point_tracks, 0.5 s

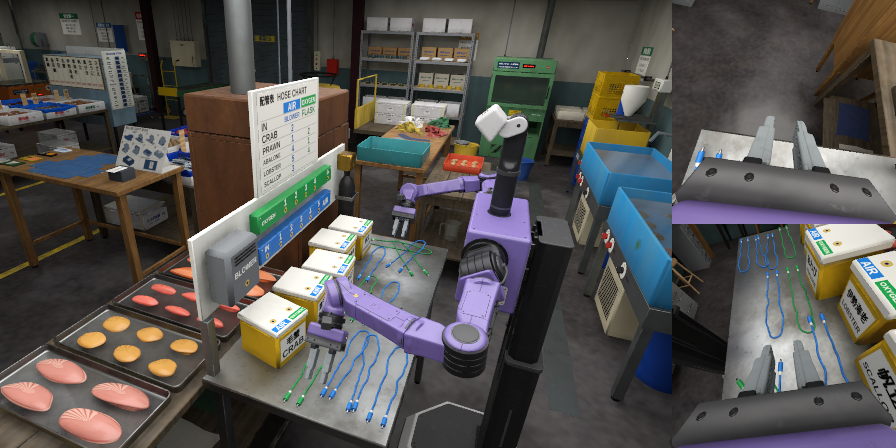R 262 44 1714, -31 88 -37, -92 -19 34, 28. L -48 375 1005, -26 94 -21, -93 -18 33, 28. Base. Camera 929, 3 -90 -43
0: (404.5, 208.9, 1.758)
1: (403.0, 234.7, 1.706)
2: (391.9, 232.5, 1.722)
10: (328.4, 326.7, 1.030)
11: (306.6, 372.3, 1.013)
12: (324.5, 378.3, 0.997)
base: (0.000, 0.000, 0.000)

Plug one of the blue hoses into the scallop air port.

0: (379.7, 231.9, 1.751)
1: (378.4, 258.7, 1.699)
2: (367.3, 256.5, 1.713)
